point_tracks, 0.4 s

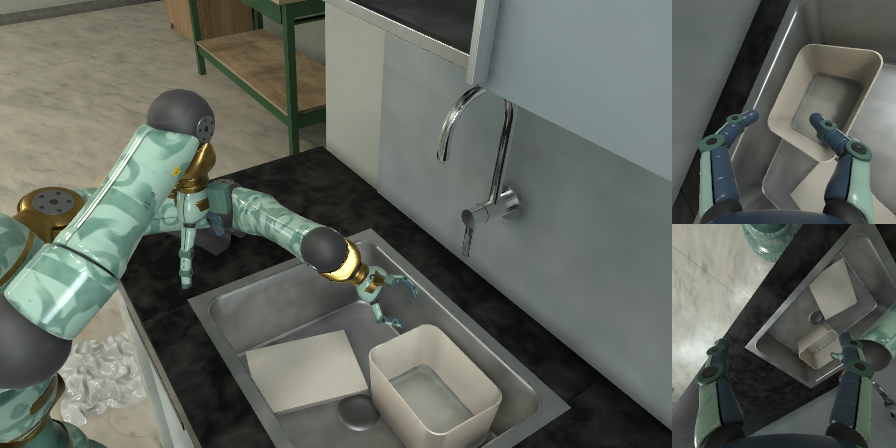R -158 35 698, 0 80 60, 22 -58 78, 83, tips 0 -50 96, 0 49 97. L 111 134 928, 75 56 36, -48 83 -29, 40, tips 0 26 96, 0 -25 96. Camera 912, 0 -80 -60
0: (187.9, 165.8, 0.626)
1: (184.4, 280.7, 0.657)
2: (219.1, 227.0, 0.738)
3: (0.000, -0.050, 0.096)
4: (0.000, 0.049, 0.097)
10: (349.2, 267.3, 0.885)
11: (396.7, 324.1, 0.919)
12: (413.6, 291.0, 0.936)
13: (0.000, 0.026, 0.096)
14: (0.000, -0.025, 0.096)

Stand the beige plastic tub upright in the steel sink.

0: (187.8, 165.6, 0.626)
1: (184.2, 280.5, 0.658)
2: (219.0, 226.8, 0.738)
10: (347.7, 298.4, 0.842)
11: (385.5, 350.4, 0.905)
12: (407.4, 318.0, 0.912)
14: (0.000, -0.026, 0.096)
